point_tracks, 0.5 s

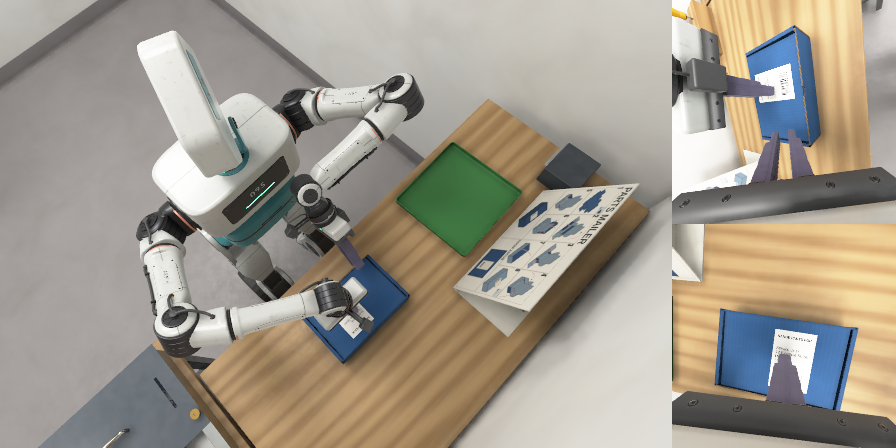R 43 226 1108, 21 28 94, -71 70 -5, 0. L 52 99 1093, 46 68 57, -50 -34 80, 16. Base. Camera 1212, -8 -35 -93
0: (342.4, 304.0, 0.996)
1: (354.1, 305.9, 1.108)
2: (348.7, 311.3, 1.107)
10: (333.5, 230.2, 1.025)
11: (351.1, 258.0, 1.108)
12: (358.6, 263.7, 1.079)
base: (0.000, 0.000, 0.000)

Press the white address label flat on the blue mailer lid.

0: (341.2, 303.0, 0.997)
1: (352.6, 304.6, 1.111)
2: (347.1, 310.1, 1.110)
10: (378.6, 212.3, 0.994)
11: (385.8, 236.2, 1.095)
12: (395.3, 243.3, 1.072)
